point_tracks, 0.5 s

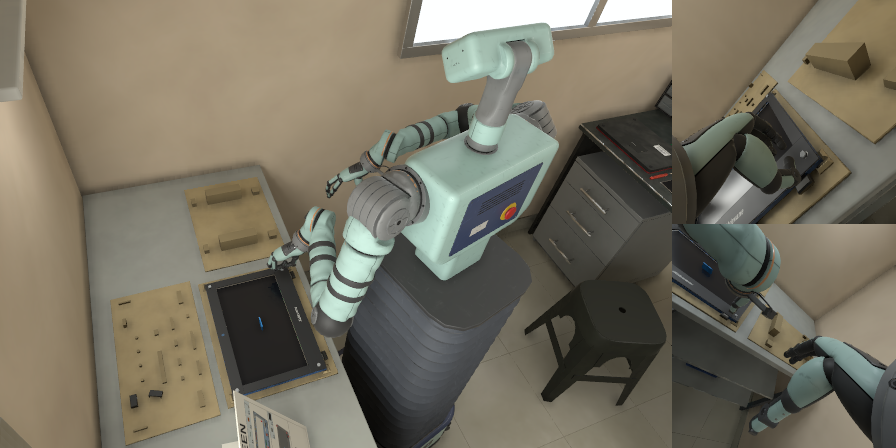R 29 -85 1460, -12 67 73, -99 -3 -14, 81, tips 13 -10 103, 18 89 104, 3 89 106. L -151 127 1428, -9 67 73, 93 -21 30, 5, tips 14 -27 91, 15 -53 92, 5 -36 62. Base. Camera 2005, 9 -67 -73
0: (351.1, 162.3, 1.373)
1: (362.1, 194.4, 1.467)
2: (327.9, 193.0, 1.453)
3: (0.013, -0.010, 0.103)
4: (0.018, 0.089, 0.104)
5: (0.003, 0.089, 0.106)
10: (282.3, 240.3, 1.340)
11: (286.2, 266.6, 1.432)
12: (277.6, 268.7, 1.424)
13: (0.014, -0.027, 0.091)
14: (0.015, -0.053, 0.092)
15: (0.005, -0.036, 0.062)
base: (0.000, 0.000, 0.000)

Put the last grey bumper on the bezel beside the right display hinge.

0: (351.2, 162.4, 1.373)
1: (362.1, 194.5, 1.467)
2: (327.9, 193.1, 1.453)
5: (0.004, 0.089, 0.106)
10: (281.2, 240.8, 1.355)
11: (285.1, 266.7, 1.447)
12: (276.5, 268.8, 1.440)
13: (0.014, -0.026, 0.090)
14: (0.014, -0.053, 0.092)
